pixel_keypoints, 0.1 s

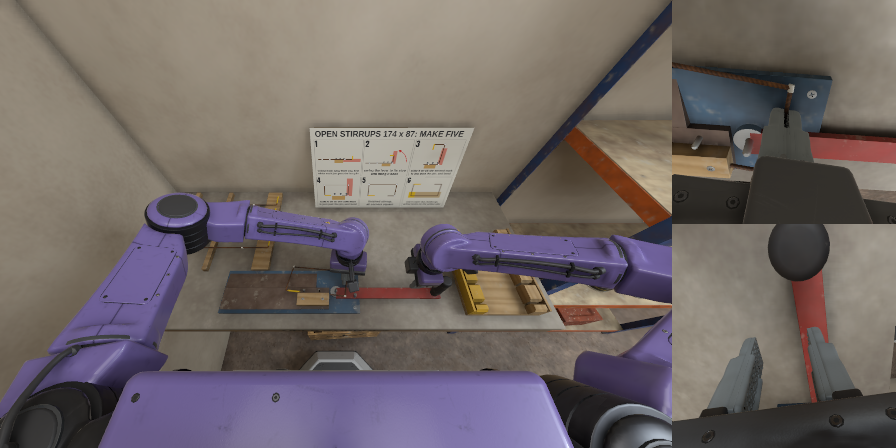R 219 146 626, 1 48 88, 0 88 -48, 42. L 32 167 677, -1 67 75, 99 9 -7, 3. Base. Head 0 55. Camera 682, 0 -57 -82

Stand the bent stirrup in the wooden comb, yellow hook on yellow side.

R572553507558545511559578530 L511531520511576490507575489 B500500500 E500499
